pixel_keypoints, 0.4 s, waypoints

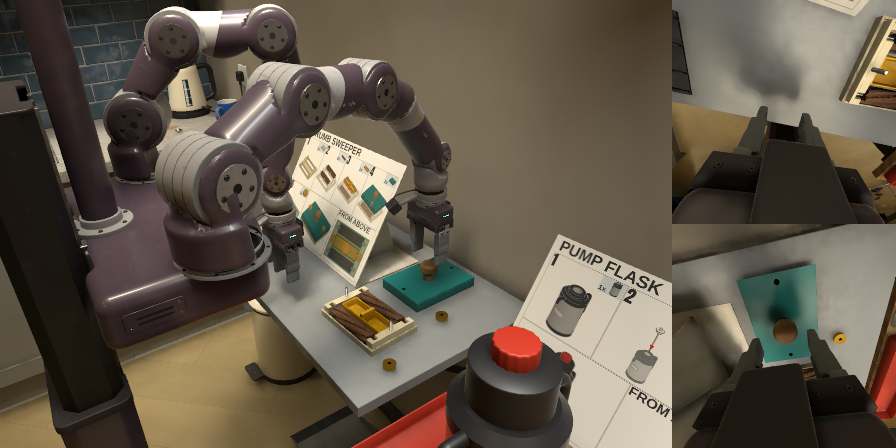R 205 61 1123, 6 89 46, 54 36 -76, 64. L -110 103 1120, 6 89 46, 58 34 -74, 46. Base. Camera 673, -5 -89 -46

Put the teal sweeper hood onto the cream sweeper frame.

R592490514579550513604573514 L444496500 B500500500
